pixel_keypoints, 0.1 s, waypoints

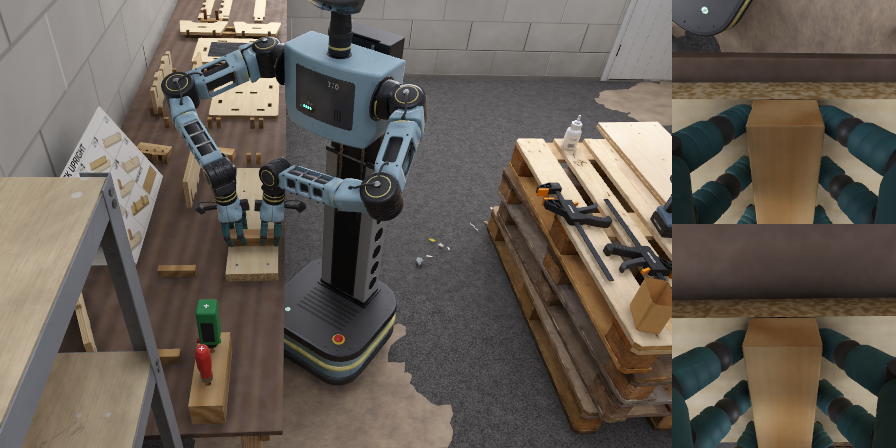R -278 35 1573, 11 76 65, -7 -64 76, 33, tips 18 -25 130, 19 24 130, -19 24 130, -19 -25 130. L -190 34 1582, -15 76 63, 6 65 -76, 33, tips 19 25 130, 19 -24 130, -19 -24 130, -19 25 130. Base. Camera 1105, 5 -76 -65

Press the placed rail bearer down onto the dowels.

R392472503402527507403514500t500528488i500459477m500458477r500541477 L434467499433523503434510496t500470487i500541477m500541477r500457477 B499500500
